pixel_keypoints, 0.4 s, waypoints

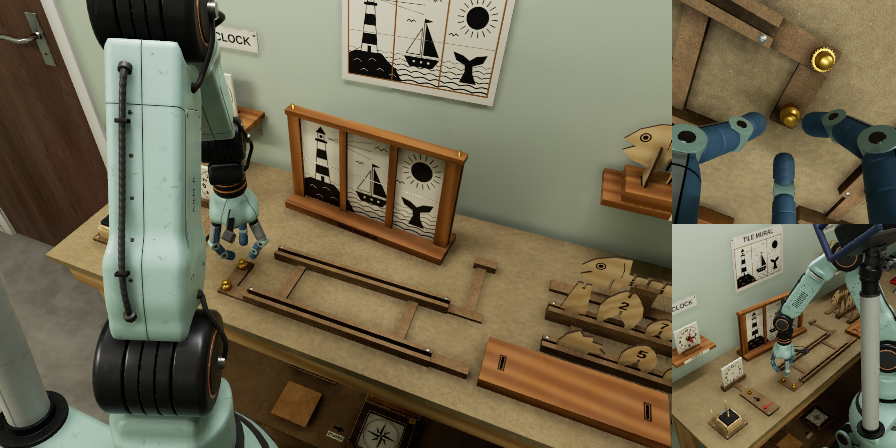R -187 49 989, 1 75 66, -90 -28 34, 32, tips 0 -24 147, 21 12 146, -21 12 146. Base. Camera 754, -1 -75 -66

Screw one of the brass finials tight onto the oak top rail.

R397485525418559523394546524t500500500i500500500m499501500 B500500500
